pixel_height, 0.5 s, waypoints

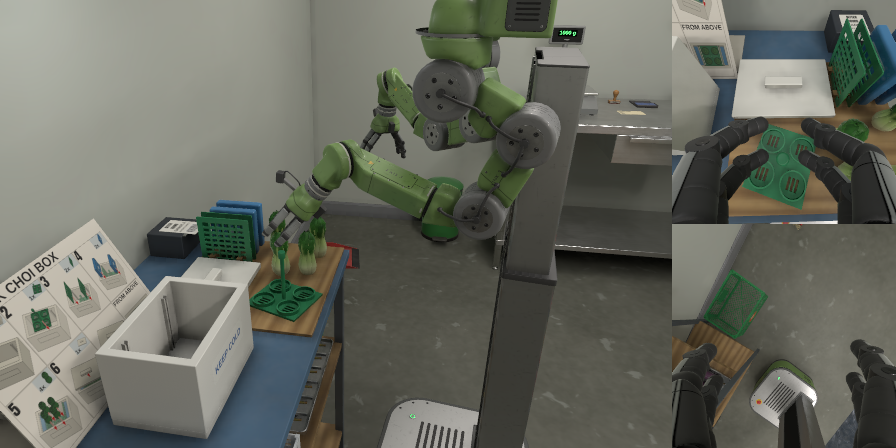R 153 572 1721, -7 99 13, 93 1 37, 126, tips 18 -74 147, 18 74 147, -18 74 147, -18 -74 147. L -146 561 1114, -63 76 15, 22 0 97, 31, tips 18 24 147, 18 -23 147, -18 -23 147, -18 23 147. Base. Camera 759, 0 44 90, 100 1 0

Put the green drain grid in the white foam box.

R381154187i500500500 L275243167500500500501t500500500i500500500m500500500r500500500 B500500500
